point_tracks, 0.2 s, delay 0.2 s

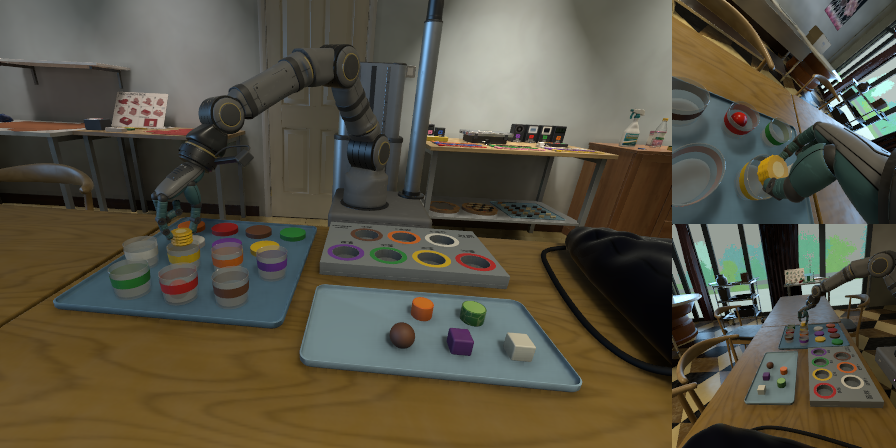R -270 11 555, -4 93 36, -64 25 -72, 17, tips 12 19 105, 13 59 105, 6 38 53. Base. Camera 299, 4 -93 -36
0: (169.6, 159.9, 0.512)
1: (190.0, 226.4, 0.569)
2: (169.0, 232.0, 0.542)
3: (0.012, 0.019, 0.105)
4: (0.013, 0.059, 0.105)
5: (0.006, 0.038, 0.053)
base: (0.000, 0.000, 0.000)

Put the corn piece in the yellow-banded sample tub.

0: (170.5, 168.2, 0.515)
1: (186.5, 234.7, 0.566)
2: (174.3, 238.2, 0.550)
3: (0.014, 0.030, 0.103)
4: (0.014, 0.049, 0.103)
